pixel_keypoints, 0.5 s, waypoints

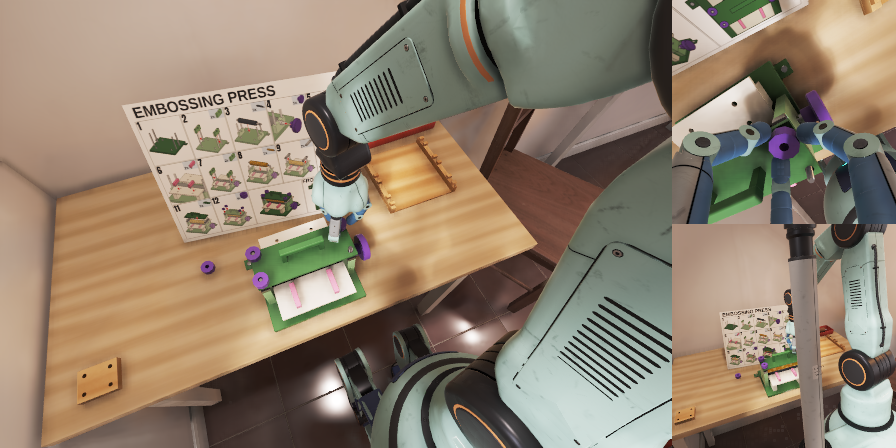R 7 -3 593, 0 50 87, 77 55 -32, 28, tips 0 -22 146, 18 11 146, -21 9 146. Base. Head -22 60. Camera 642, 0 -50 -87

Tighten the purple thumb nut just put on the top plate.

R503436491489502471516487514t500494500i506503500m498505500 E500499
